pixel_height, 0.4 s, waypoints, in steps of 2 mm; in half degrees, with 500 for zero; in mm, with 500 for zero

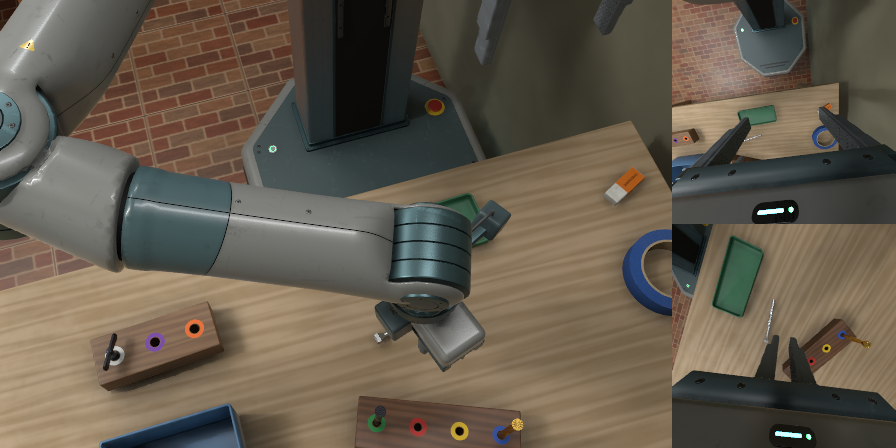R 96 765 217, 10 99 5, 54 -2 -84, 19. L 222 588 491, 0 100 0, 96 0 29, 128. Camera 1671, 0 91 42, 100 0 0

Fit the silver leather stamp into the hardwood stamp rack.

R412307431525506460515 L544033542500500500500
